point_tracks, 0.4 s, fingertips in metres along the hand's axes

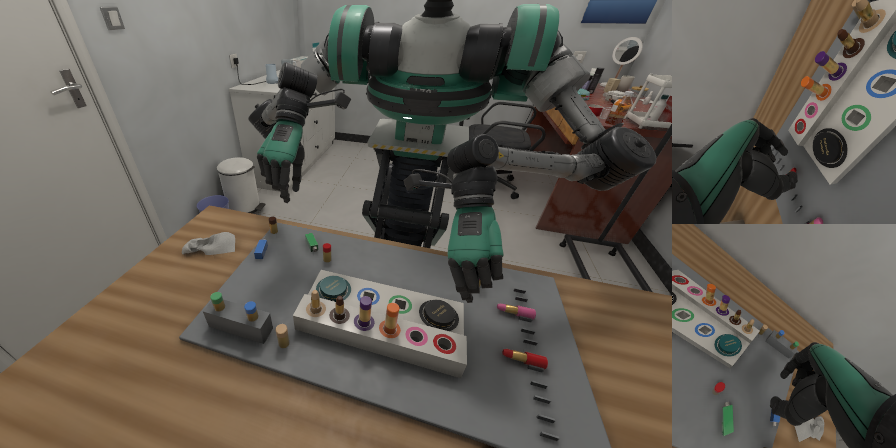R -95 -68 642, 0 81 59, -31 56 -77, 18, tips 15 24 124, 15 70 125, 6 43 75, -10 40 66, -21 39 59. L 230 108 522, 33 84 44, 44 -55 71, 15, tips 15 -26 124, 15 -68 125, 6 -44 74, -9 -40 65, -22 -39 59. Base. Camera 1292, 0 -81 -59
0: (284.3, 134.7, 0.571)
1: (293.8, 186.3, 0.656)
2: (286.3, 194.9, 0.627)
3 thumb: (0.015, 0.024, 0.124)
4 index: (0.015, 0.070, 0.125)
5 middle: (0.006, 0.043, 0.075)
6 ring: (-0.010, 0.040, 0.066)
7 little: (-0.021, 0.039, 0.059)
10: (458.4, 227.7, 0.469)
11: (470.5, 278.8, 0.534)
12: (467.9, 293.1, 0.509)
13 thumb: (0.015, -0.026, 0.124)
14 index: (0.015, -0.068, 0.125)
15 middle: (0.006, -0.044, 0.074)
16 ring: (-0.009, -0.040, 0.065)
17 little: (-0.022, -0.039, 0.059)
base: (0.000, 0.000, 0.000)

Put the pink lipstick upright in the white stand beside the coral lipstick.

0: (284.3, 134.8, 0.572)
1: (293.8, 186.3, 0.657)
2: (286.2, 194.9, 0.628)
6 ring: (-0.010, 0.040, 0.067)
10: (486.3, 239.9, 0.520)
11: (506.6, 282.5, 0.577)
12: (508.3, 296.4, 0.551)
13 thumb: (0.015, -0.025, 0.124)
17 little: (-0.021, -0.039, 0.059)
